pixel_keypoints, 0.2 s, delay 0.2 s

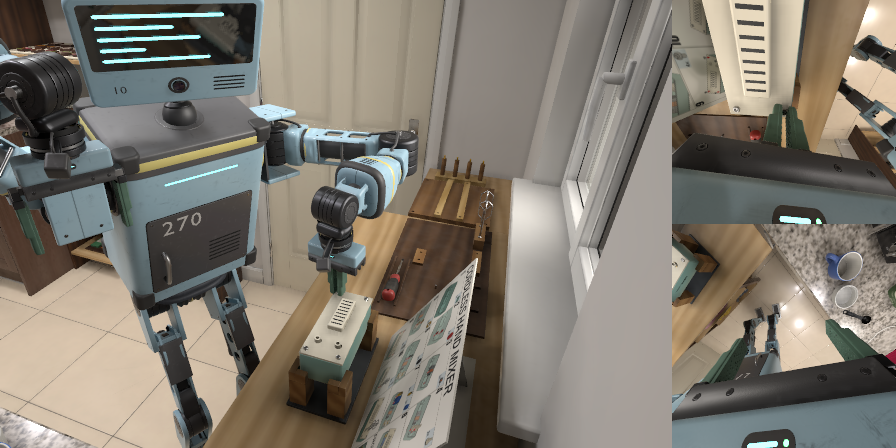R -367 9 658, -2 87 50, -75 32 -58, 110. L 4 139 979, 3 82 57, -87 -26 42, 7. Base. Camera 760, 2 -87 -50

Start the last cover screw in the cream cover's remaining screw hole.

R226392499 L497526510500591505501600499 B500500500
